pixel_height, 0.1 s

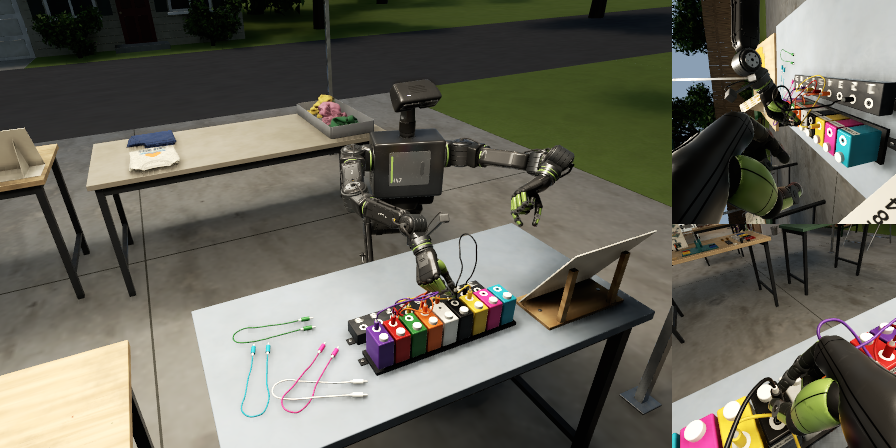R 294 789 1002, 64 73 -25, -37 1 -93, 0, tips 16 37 124, 16 59 125, 6 45 63, -10 43 57, -22 42 51. L 534 658 1153, -6 70 -71, 100 0 -7, 13, tips 15 -27 124, 15 -67 125, 6 -44 74, -10 -40 66, -22 -39 60. Base. Camera 935, -2 49 87, 100 4 0

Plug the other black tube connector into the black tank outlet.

R453289136500500500499t501507498i501493498m500500500r500500500l500500499 L526221276500500500499t500500500i500500500m500500500r500500500l500500499 B500500500
